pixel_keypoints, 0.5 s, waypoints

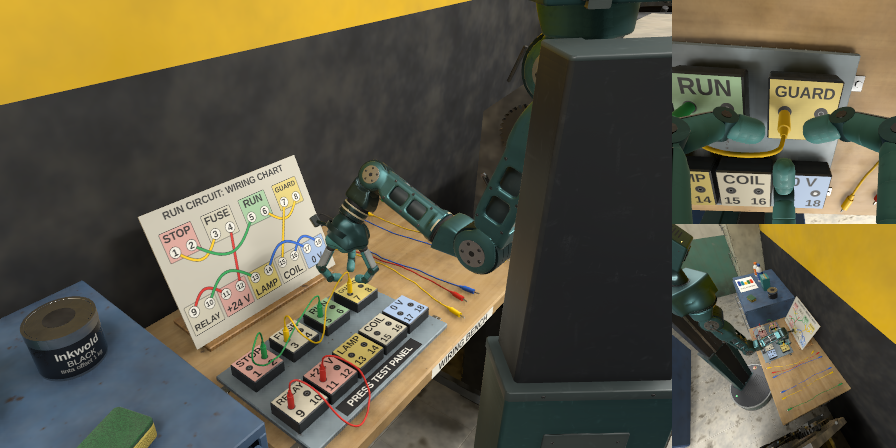R 30 121 1165, 4 87 49, 93 -22 31, 34, tips 0 -25 136, 22 13 137, -22 13 137. Base. Camera 757, -4 -87 -48

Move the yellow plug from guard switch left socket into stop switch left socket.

R511527512505598513519590511t500507500i491495500m509495500 B500500500
